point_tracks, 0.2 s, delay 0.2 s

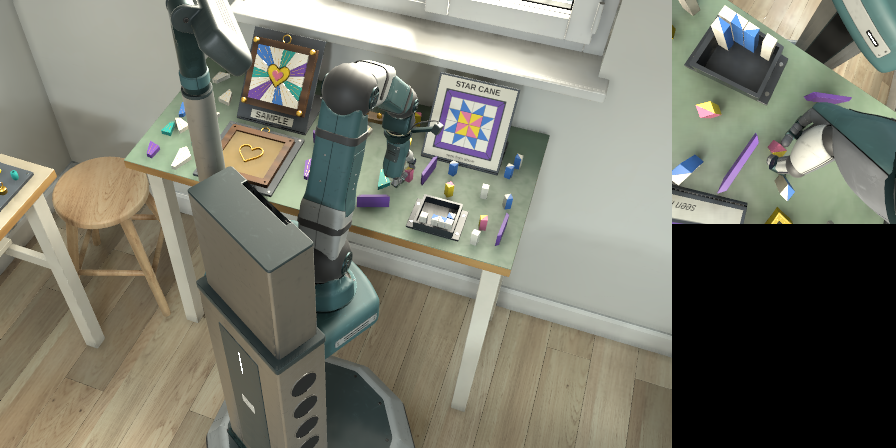R 176 -129 1845, 37 17 91, -49 87 4, 2, tips 18 32 124, 18 58 108, 5 40 64. Base. Camera 2108, 0 -66 -75
0: (391.6, 158.2, 1.735)
1: (408.7, 166.6, 1.844)
2: (404.2, 174.4, 1.845)
3: (0.018, 0.032, 0.124)
4: (0.018, 0.058, 0.108)
5: (0.005, 0.040, 0.064)
base: (0.000, 0.000, 0.000)

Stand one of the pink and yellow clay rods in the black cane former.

0: (391.6, 156.9, 1.732)
1: (408.6, 165.8, 1.841)
2: (404.5, 172.9, 1.842)
3: (0.019, 0.038, 0.122)
4: (0.018, 0.057, 0.108)
